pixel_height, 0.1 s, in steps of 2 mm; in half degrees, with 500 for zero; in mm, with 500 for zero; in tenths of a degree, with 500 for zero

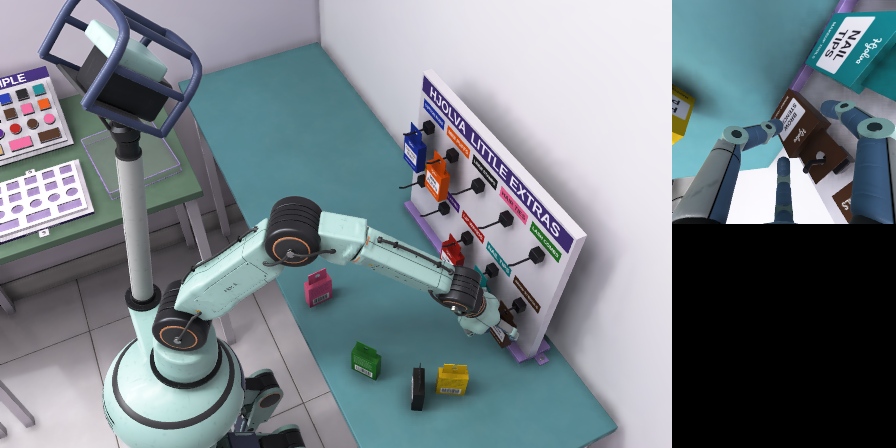R 321 1291 777, 41 89 19, 81 -45 37, 63, tips 0 -10 147, 47 27 147, -47 27 147. Base. Camera 2231, -2 76 64, 100 2 0

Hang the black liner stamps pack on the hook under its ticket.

R479328475499504502499i500500500m500500500 B500500500
